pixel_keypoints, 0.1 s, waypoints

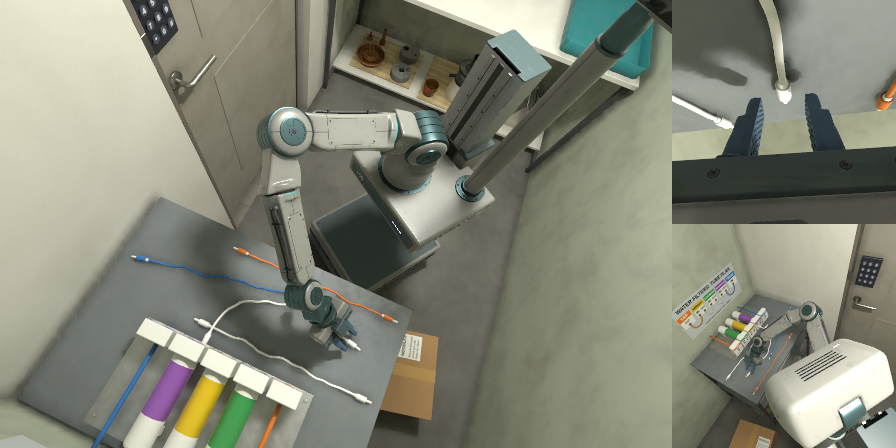R 30 303 930, 46 65 61, 56 -74 37, 36. Base. Camera 1004, 10 -36 -93

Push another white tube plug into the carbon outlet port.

R492641517507687516519661515 B500500500
